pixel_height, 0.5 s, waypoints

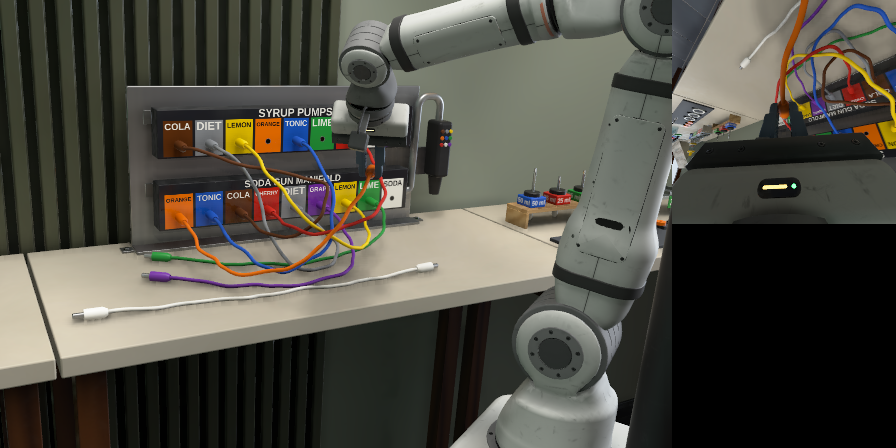R 66 229 1101, 8 81 58, -99 1 13, 14. Base. Camera 421, 1 28 96, 100 -5 0

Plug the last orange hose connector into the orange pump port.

R300141213492444499486
